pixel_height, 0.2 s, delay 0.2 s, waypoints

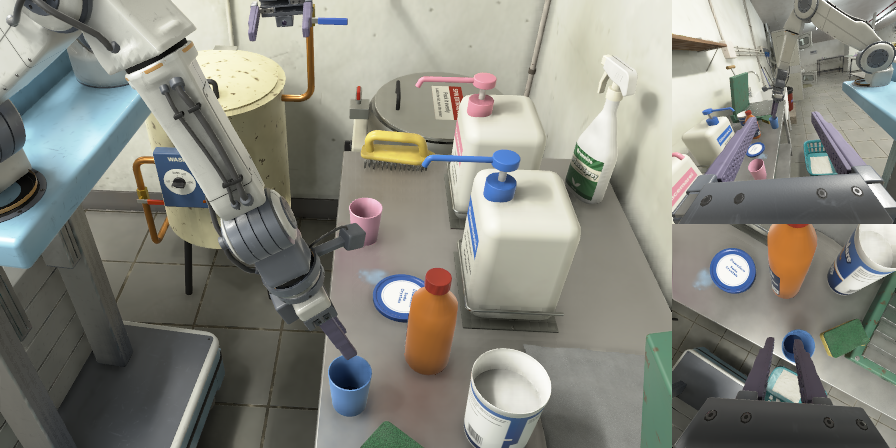R 8 638 512, 37 92 12, 35 -2 -94, 28. L -97 416 996, 1 7 -100, -100 7 -1, 80. Camera 744, 0 65 76, 100 0 0

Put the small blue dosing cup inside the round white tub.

R342343097500501500500 L278031328
